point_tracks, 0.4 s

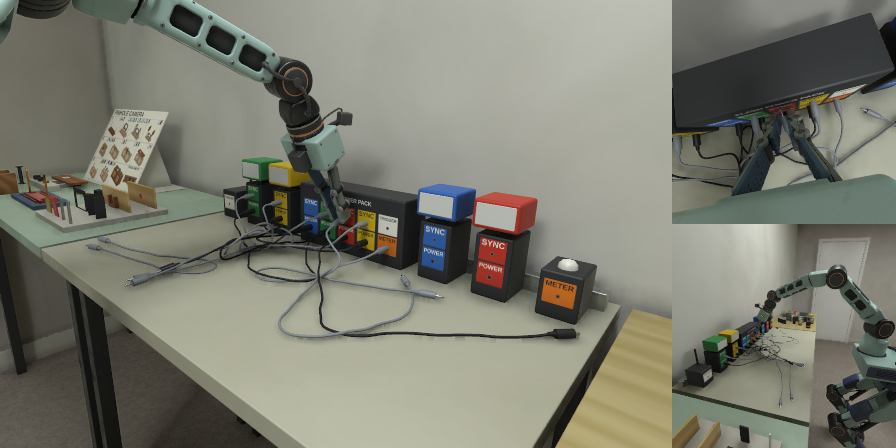R 4 -26 881, 30 76 58, 74 19 -64, 13. Base. Camera 312, 2 -96 -27
0: (317.7, 160.1, 0.812)
1: (331.0, 208.9, 0.891)
2: (343.2, 211.7, 0.870)
base: (0.000, 0.000, 0.000)

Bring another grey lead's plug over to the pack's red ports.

0: (318.4, 160.4, 0.811)
1: (330.4, 208.4, 0.895)
2: (346.0, 212.0, 0.868)
